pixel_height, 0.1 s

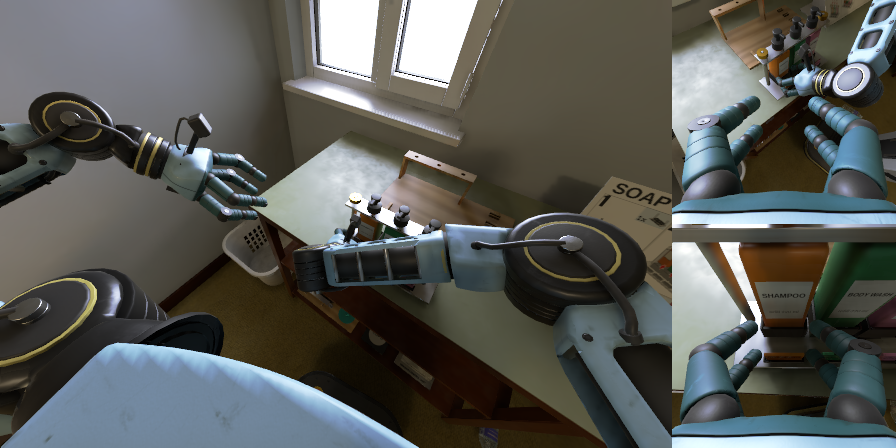R 60 485 329, 44 64 63, 82 0 -57, 53, tips 18 -35 131, 19 34 131, -19 34 131, -19 -34 131. L -147 284 303, 75 64 16, 22 -1 -98, 49, tips 18 33 131, 19 -32 131, -19 -33 131, -19 33 131. Base. Camera 535, 0 77 64, 100 0 0

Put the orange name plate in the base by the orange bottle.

R358245053500500500502t500499500i500501500m500501500r500499500 L253194251500500500501t500500499i500499499m500499500r500500500 B500500500
